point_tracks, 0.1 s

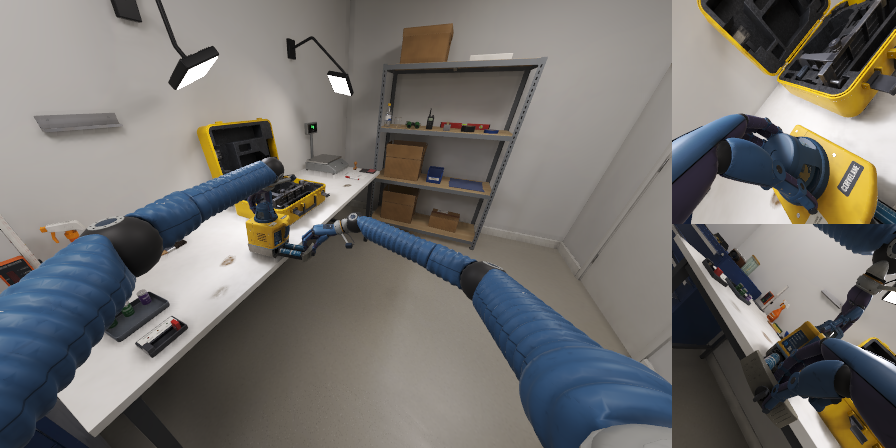R -110 111 987, -51 72 48, -86 -43 -27, 22, tips 14 22 144, 23 61 143, 7 57 142, -10 36 57. L -300 -47 965, -2 87 50, 78 32 -53, 86, tips 15 5 144, 23 -96 142, 6 -96 142, -11 -90 138. Camera 625, 1 -87 -49
0: (323.1, 229.0, 0.930)
1: (314.2, 250.0, 0.993)
2: (305.7, 246.2, 0.982)
3: (0.014, 0.022, 0.144)
4: (0.023, 0.061, 0.143)
5: (0.007, 0.057, 0.142)
6: (-0.010, 0.036, 0.057)
10: (261.3, 185.7, 0.905)
11: (273.2, 215.9, 0.937)
12: (258.0, 208.6, 0.993)
13: (0.015, 0.005, 0.144)
14: (0.023, -0.096, 0.142)
15: (0.006, -0.096, 0.142)
16: (-0.011, -0.090, 0.138)

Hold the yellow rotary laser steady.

0: (323.2, 229.1, 0.929)
1: (312.7, 249.1, 0.991)
2: (307.1, 246.6, 0.983)
3: (0.019, 0.058, 0.142)
4: (0.020, 0.043, 0.135)
5: (0.006, 0.045, 0.136)
10: (260.9, 185.8, 0.907)
11: (271.8, 215.4, 0.942)
12: (258.9, 209.4, 0.990)
13: (0.018, -0.026, 0.148)
14: (0.022, -0.073, 0.141)
15: (0.005, -0.083, 0.141)
16: (-0.011, -0.089, 0.138)
